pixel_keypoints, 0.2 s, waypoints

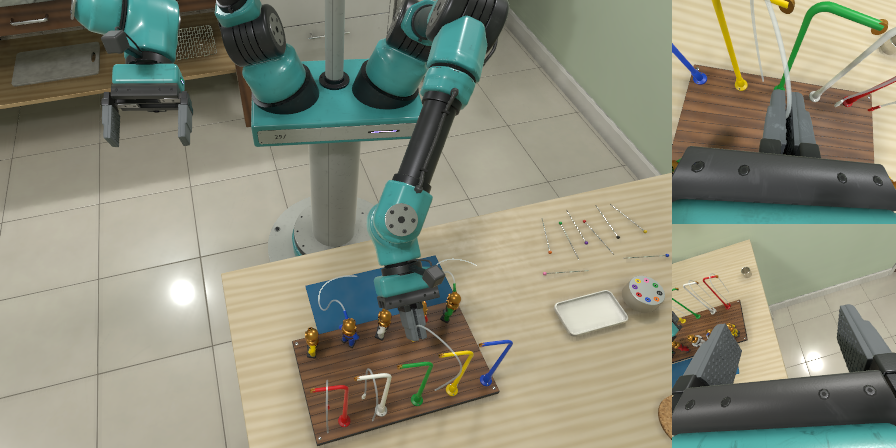R -281 -133 750, 5 98 -20, -100 3 -9, 94. L 135 183 855, 21 98 -5, -96 20 -18, 3. Camera 935, 1 -61 -79

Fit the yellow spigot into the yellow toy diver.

R315257500 L532545510544648498554644497
